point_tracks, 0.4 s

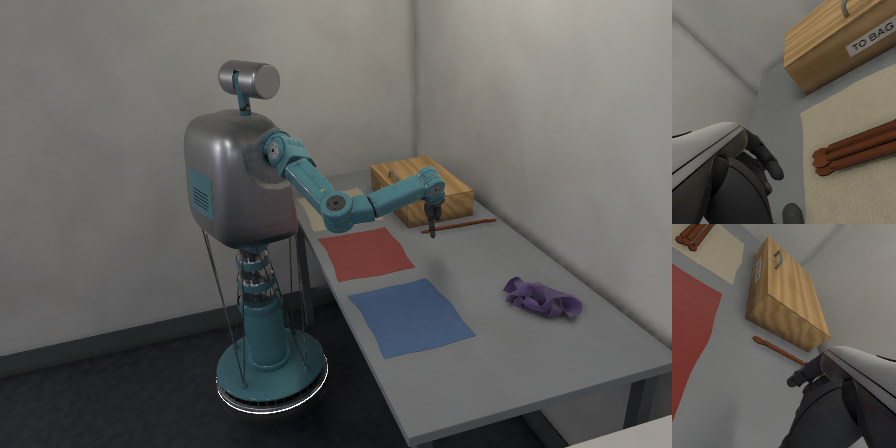R 317 7 1756, 16 89 42, 27 -45 85, 72, tips 15 -12 123, 16 105 124, 6 44 75. L -131 -197 2342, 9 89 44, -75 35 -56, 17, tips 17 -24 106, 17 -69 107, 7 -43 74. Base. Camera 963, -8 -89 -44
0: (430.8, 190.5, 1.706)
1: (432.4, 231.7, 1.717)
2: (435.9, 218.7, 1.795)
3: (0.015, -0.012, 0.123)
4: (0.016, 0.105, 0.124)
5: (0.006, 0.044, 0.075)
10: (300.9, 149.8, 2.289)
11: (300.7, 177.9, 2.331)
12: (307.5, 175.3, 2.352)
13: (0.017, -0.024, 0.106)
14: (0.017, -0.069, 0.107)
15: (0.007, -0.043, 0.074)
base: (0.000, 0.000, 0.000)

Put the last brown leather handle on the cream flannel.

0: (430.5, 190.4, 1.706)
1: (432.3, 231.6, 1.717)
2: (435.8, 218.6, 1.795)
4: (0.016, 0.106, 0.124)
10: (300.9, 149.8, 2.289)
11: (300.8, 178.0, 2.332)
12: (307.4, 175.4, 2.352)
base: (-0.001, -0.043, 0.232)
